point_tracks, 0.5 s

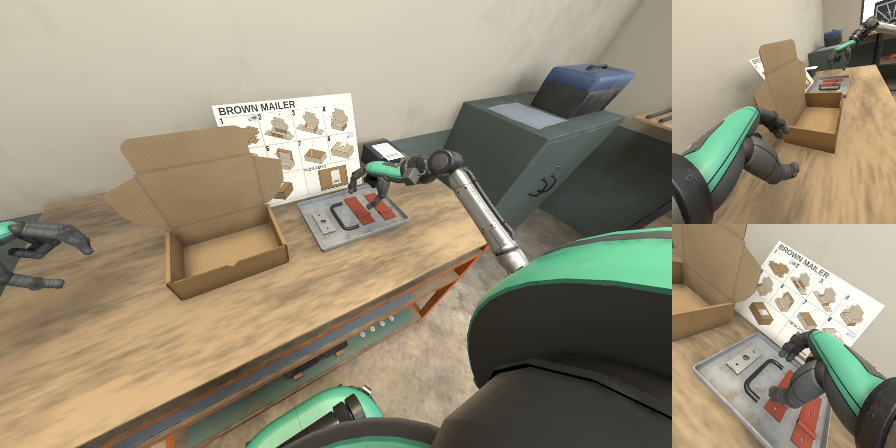R 70 -74 608, -39 61 69, -66 -71 26, 49, tips 15 15 124, 23 79 125, 6 79 125, -10 40 66, -22 39 59. L -466 71 390, 48 51 71, -37 86 -37, 48, tips 15 -15 124, 24 -78 125, 6 -78 125, -9 -40 66, -21 -39 59. Base. Head -28 40. Camera 504, 6 -68 -73
0: (384.7, 160.2, 0.526)
1: (369.7, 204.6, 0.599)
2: (352.1, 187.3, 0.617)
3: (0.015, 0.015, 0.124)
4: (0.023, 0.079, 0.125)
5: (0.006, 0.079, 0.125)
6: (-0.010, 0.040, 0.066)
7: (-0.022, 0.039, 0.059)
10: (-49.9, 230.2, 0.305)
11: (51.2, 282.6, 0.378)
12: (82.7, 246.4, 0.403)
13: (0.015, -0.015, 0.124)
14: (0.024, -0.078, 0.125)
15: (0.006, -0.078, 0.125)
16: (-0.009, -0.040, 0.066)
17: (-0.021, -0.039, 0.059)
base: (0.000, 0.000, 0.000)
head: (-0.481, 0.697)

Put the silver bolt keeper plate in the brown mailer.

0: (328.2, 172.0, 0.553)
1: (335.0, 220.9, 0.608)
2: (317.1, 195.0, 0.674)
3: (0.015, -0.012, 0.124)
4: (0.023, 0.106, 0.125)
5: (0.006, 0.106, 0.125)
7: (-0.021, 0.039, 0.059)
10: (-50.0, 230.4, 0.306)
11: (51.0, 282.6, 0.378)
12: (82.5, 246.5, 0.403)
14: (0.024, -0.079, 0.126)
15: (0.006, -0.079, 0.125)
16: (-0.010, -0.040, 0.065)
head: (-0.479, 0.697)
